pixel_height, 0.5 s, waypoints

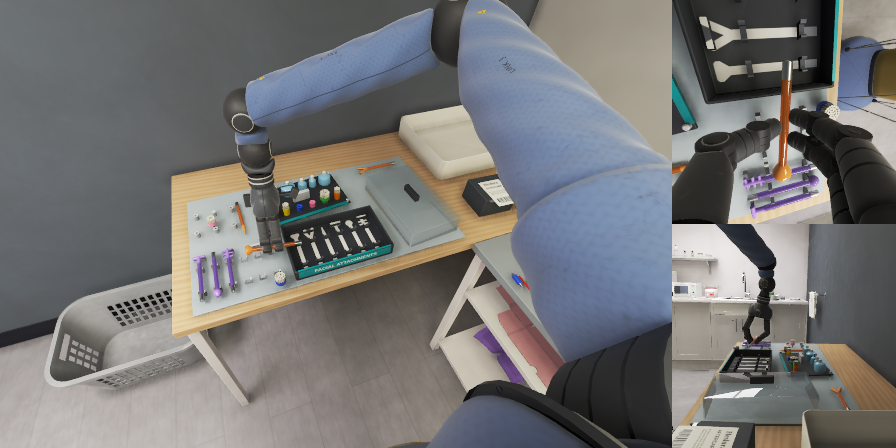R -170 670 560, 4 97 -22, 18 -22 -96, 6, tips 0 -14 177, 15 14 178, -15 15 178. Camera 756, 0 73 68, 100 0 0

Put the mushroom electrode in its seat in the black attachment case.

R289238086487597502494t500507497i500495498m500495498
